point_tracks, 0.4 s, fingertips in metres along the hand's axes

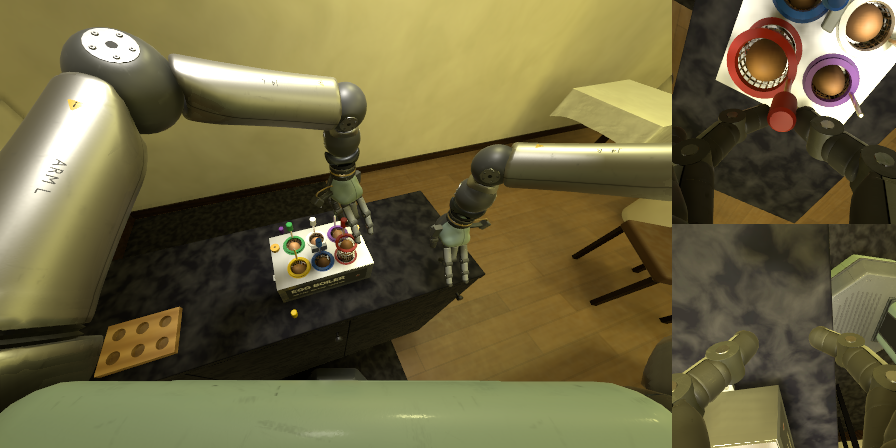R 303 81 667, 2 62 78, 20 77 -61, 34, tips 0 -27 145, 23 101 130, 0 25 147, -23 101 131. L 23 -14 624, 5 70 71, -64 -52 56, 11, tips 0 14 143, 23 -78 145, 0 -15 146, -23 -78 145. Base. Head 0 52. Camera 1613, 0 -62 -79
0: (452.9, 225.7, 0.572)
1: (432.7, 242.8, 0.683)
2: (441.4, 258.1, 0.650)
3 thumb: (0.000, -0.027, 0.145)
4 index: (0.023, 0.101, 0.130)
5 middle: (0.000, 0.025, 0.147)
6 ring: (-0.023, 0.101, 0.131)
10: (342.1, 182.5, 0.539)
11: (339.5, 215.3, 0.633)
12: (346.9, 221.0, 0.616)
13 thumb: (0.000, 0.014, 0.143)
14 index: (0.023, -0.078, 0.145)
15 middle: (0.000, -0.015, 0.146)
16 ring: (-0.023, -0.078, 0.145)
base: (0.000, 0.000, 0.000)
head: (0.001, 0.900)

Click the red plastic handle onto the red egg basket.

0: (452.8, 225.6, 0.572)
1: (432.5, 242.7, 0.683)
2: (441.3, 258.1, 0.650)
4 index: (0.023, 0.103, 0.129)
6 ring: (-0.023, 0.103, 0.129)
10: (342.0, 185.3, 0.547)
11: (340.8, 218.3, 0.638)
12: (345.5, 222.0, 0.627)
13 thumb: (0.000, -0.016, 0.126)
15 middle: (0.000, 0.033, 0.109)
head: (-0.001, 0.900)
